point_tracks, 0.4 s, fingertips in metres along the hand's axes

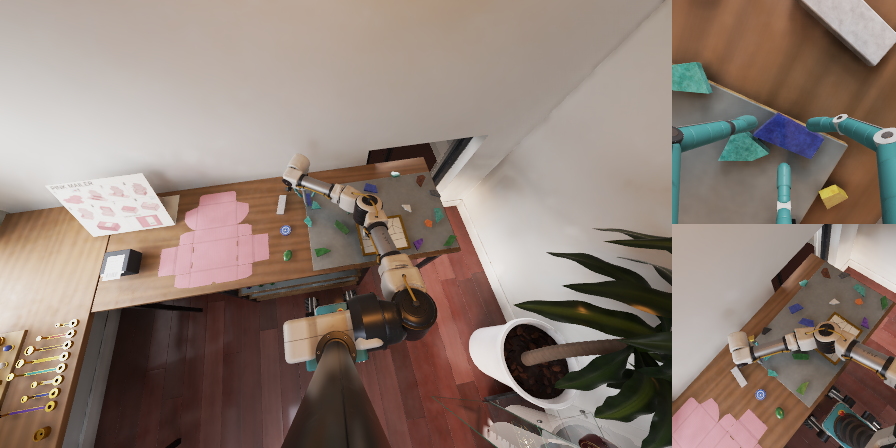R -160 -141 1232, 0 39 92, -9 -92 38, 58, tips 0 -39 199, 29 17 199, -29 17 199. Base. Camera 1971, 0 -40 -92
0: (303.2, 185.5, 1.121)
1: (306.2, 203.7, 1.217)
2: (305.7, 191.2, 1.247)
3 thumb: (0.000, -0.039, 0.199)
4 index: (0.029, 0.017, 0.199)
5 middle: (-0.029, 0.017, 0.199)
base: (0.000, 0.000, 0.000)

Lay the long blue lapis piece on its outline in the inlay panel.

0: (303.6, 185.7, 1.120)
1: (306.5, 203.3, 1.217)
2: (306.2, 192.1, 1.244)
3 thumb: (0.000, -0.033, 0.199)
4 index: (0.028, 0.016, 0.200)
5 middle: (-0.028, 0.016, 0.200)
